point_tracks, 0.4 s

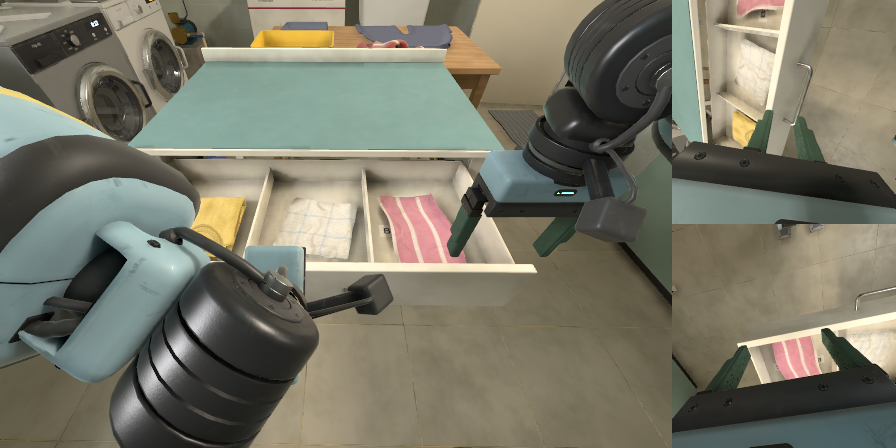R 202 26 336, 0 67 74, -100 0 0, 100. L -53 86 342, 0 10 100, -1 100 -10, 31. Base. Head 0 48. Camera 1150, 0 -67 -74
0: (558.7, 162.8, 0.247)
1: (547.7, 244.0, 0.336)
2: (450.5, 244.2, 0.336)
10: (269.1, 313.2, 0.223)
11: (291.9, 312.1, 0.340)
12: (292.9, 270.7, 0.345)
base: (0.000, 0.000, 0.000)
head: (0.001, 0.839)

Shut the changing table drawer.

0: (558.7, 162.8, 0.247)
1: (547.7, 244.0, 0.336)
2: (450.6, 244.2, 0.336)
10: (277.4, 340.5, 0.254)
11: (296.3, 325.3, 0.372)
12: (297.1, 287.6, 0.374)
